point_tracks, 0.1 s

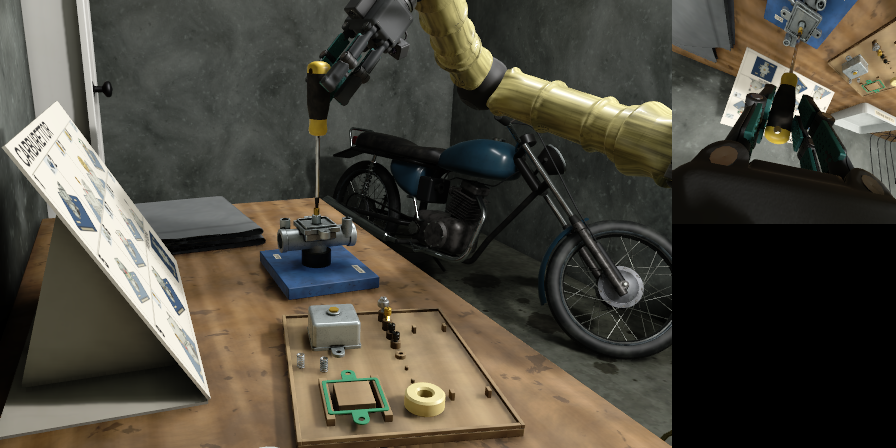R -6 -204 866, -58 81 -10, 51 27 -82, 32. Camera 1164, 1 -96 -28
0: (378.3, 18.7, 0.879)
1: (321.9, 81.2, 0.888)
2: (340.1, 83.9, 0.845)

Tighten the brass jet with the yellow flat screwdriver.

0: (380.3, 17.3, 0.874)
1: (328.1, 80.8, 0.873)
2: (334.5, 81.8, 0.856)
